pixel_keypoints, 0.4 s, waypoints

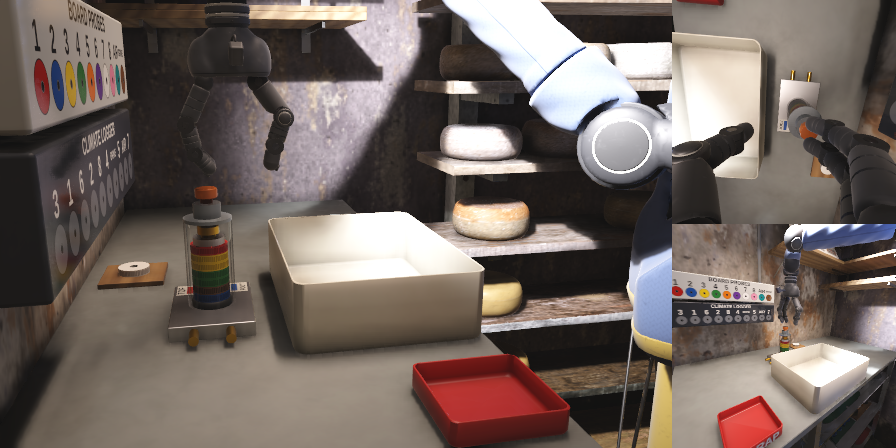R -143 -94 869, 1 97 24, -98 6 -20, 67, tips 0 -52 177, 15 37 178, -15 37 178. Base. Camera 1222, -1 -97 -24

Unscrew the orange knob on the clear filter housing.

R372275503400404495354405512t500516500i500493500m500494500 B500500500
